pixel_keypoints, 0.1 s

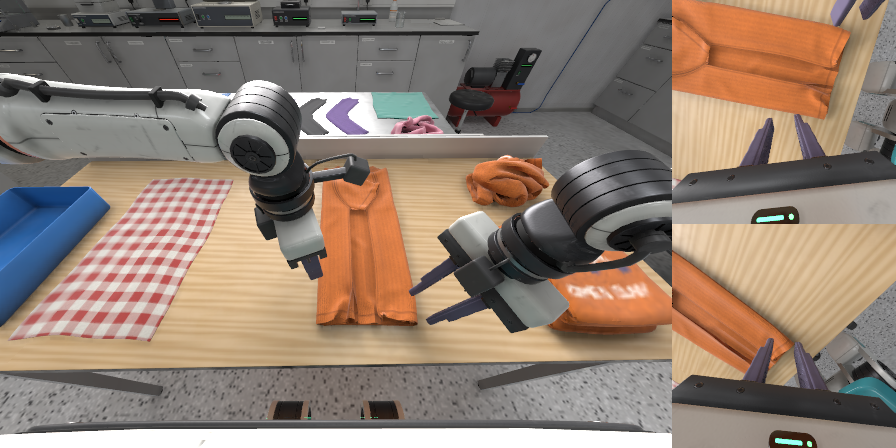R 152 132 374, -26 58 78, 42 79 -45, 39. L -44 67 406, 8 57 82, 33 76 -56, 39. Base. Head 0 49. Camera 427, 0 -66 -75

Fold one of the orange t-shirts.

R634577514577594518594645509 L466519485481596482475552487 E501500
